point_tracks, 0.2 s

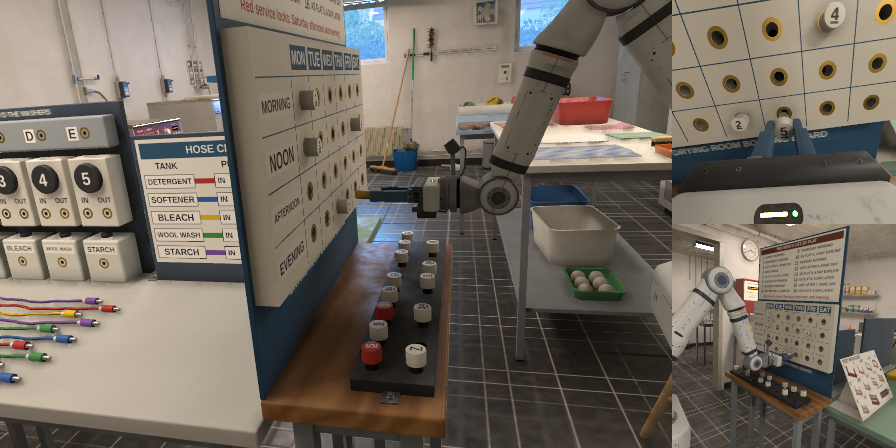R 81 -58 947, -96 0 27, 26 -25 93, 25. Camera 1249, -7 -96 -28
0: (439.1, 192.5, 0.915)
1: (374.3, 195.8, 0.926)
2: (378.5, 191.3, 0.968)

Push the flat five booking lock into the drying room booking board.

0: (437.6, 192.9, 0.917)
1: (374.2, 194.7, 0.939)
2: (376.1, 192.7, 0.958)
